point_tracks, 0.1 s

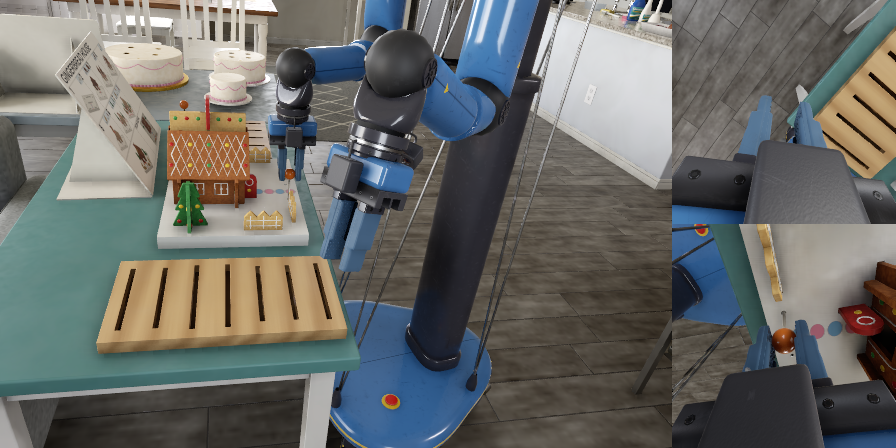R -99 -108 1086, -9 86 50, -98 1 -21, 24. L 7 36 600, -28 93 22, -63 -35 69, 26. Base. Camera 549, 9 -86 -50
0: (291.7, 118.6, 1.026)
1: (298.9, 172.5, 1.091)
2: (278.6, 172.4, 1.082)
10: (371.1, 156.2, 0.573)
11: (329.1, 246.3, 0.616)
12: (354.0, 261.6, 0.584)
base: (0.000, 0.000, 0.000)

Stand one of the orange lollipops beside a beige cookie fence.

0: (292.2, 120.6, 1.028)
1: (298.5, 174.3, 1.093)
2: (280.0, 174.2, 1.085)
10: (371.1, 156.3, 0.573)
11: (329.1, 246.4, 0.616)
12: (353.9, 261.8, 0.584)
